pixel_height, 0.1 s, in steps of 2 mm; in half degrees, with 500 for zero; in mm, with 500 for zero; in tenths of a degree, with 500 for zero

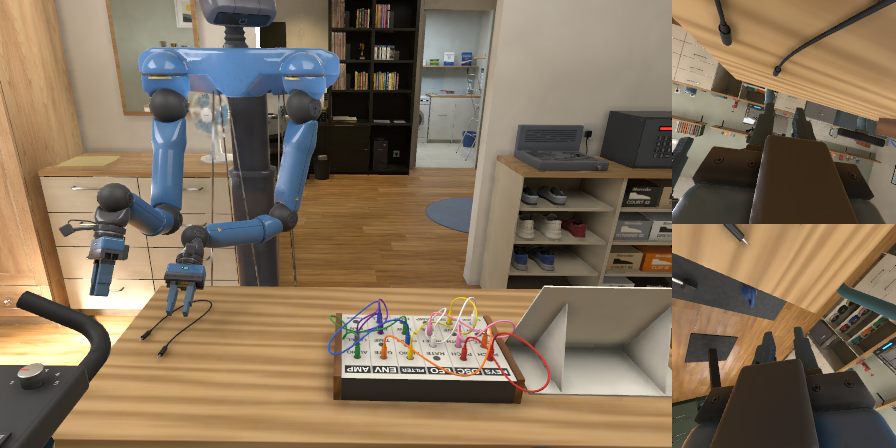R -547 504 896, -6 85 -53, 69 -35 -64, 28. L -393 586 949, 1 52 -85, 99 10 7, 28. Base. Camera 1469, 0 35 94, 100 -1 0

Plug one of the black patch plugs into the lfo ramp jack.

R099290482500500500500 L169313435498513489500 B500500500
